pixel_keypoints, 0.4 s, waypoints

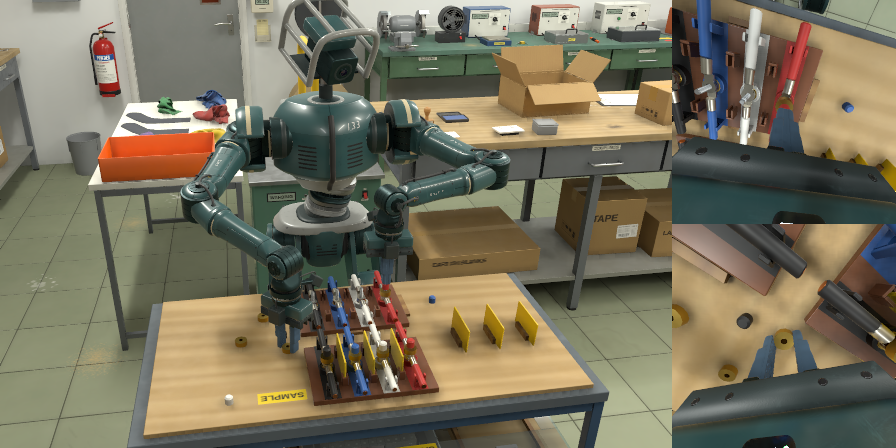R -108 269 1440, 0 90 44, 82 25 -51, 25. L 122 133 1570, -2 90 43, 99 -5 15, 0. Base. Camera 903, 0 -90 -44

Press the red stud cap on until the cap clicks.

R450609500445673498458681501 L551525506553589505545590505 B500500500
